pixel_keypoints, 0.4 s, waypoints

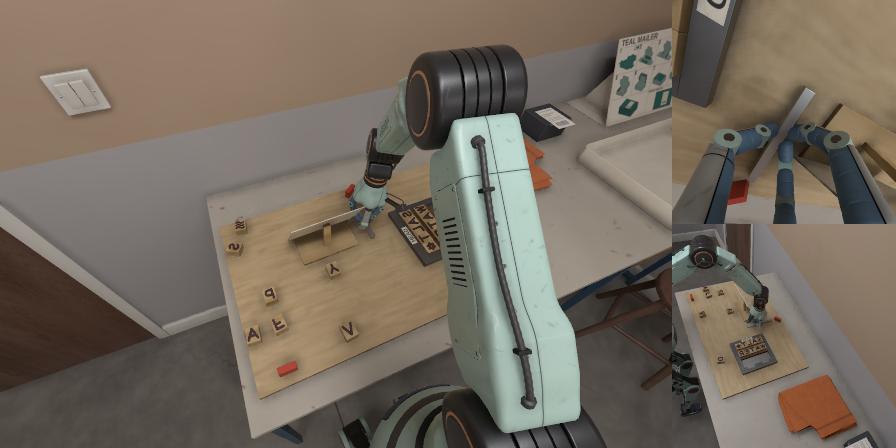R 78 -11 874, -13 65 75, -91 21 -34, 11, tips 0 -15 146, 10 8 145, -10 8 144. Base. Camera 711, 0 -62 -79

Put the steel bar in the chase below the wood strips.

R546432474539479474532482479t500510495i495493496m505493496 B500500500
